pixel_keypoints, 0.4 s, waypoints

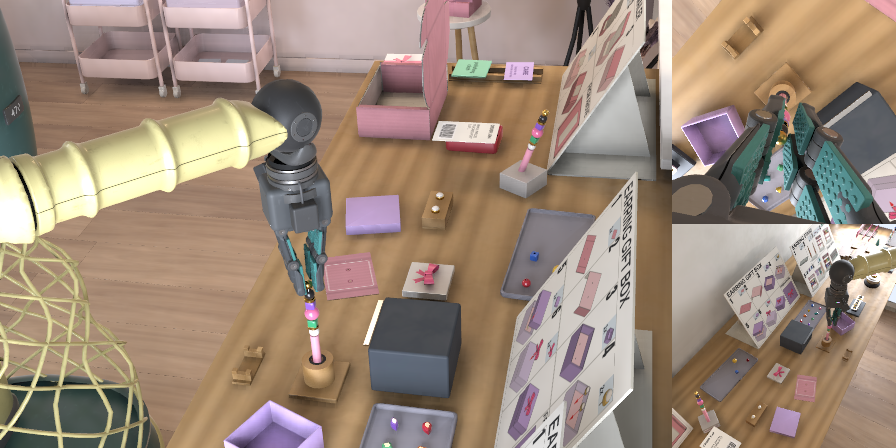R -41 64 1313, 8 84 54, 95 -23 20, 12. Camera 945, -8 -84 -54

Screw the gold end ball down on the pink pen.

R462454500461570504482570496
